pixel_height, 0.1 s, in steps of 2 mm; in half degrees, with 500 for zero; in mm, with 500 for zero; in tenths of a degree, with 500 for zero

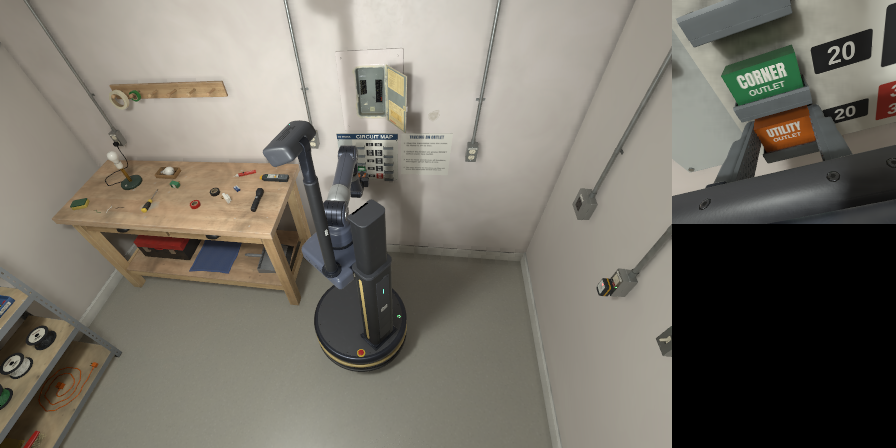R -24 1503 1765, 19 26 95, 98 0 -19, 49. Base. Camera 2306, -9 74 67, 99 13 0

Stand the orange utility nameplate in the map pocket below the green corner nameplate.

R361175398500500500492 B500500500
